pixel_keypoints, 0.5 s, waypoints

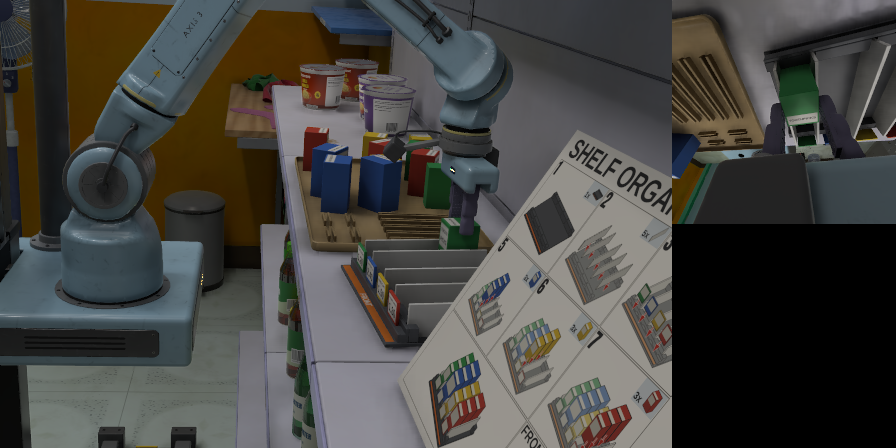R 162 -11 1127, -6 95 32, 19 33 -92, 34. Base. Camera 413, 6 -95 -31

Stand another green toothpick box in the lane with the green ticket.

R629354500612475503627496497 B500500500
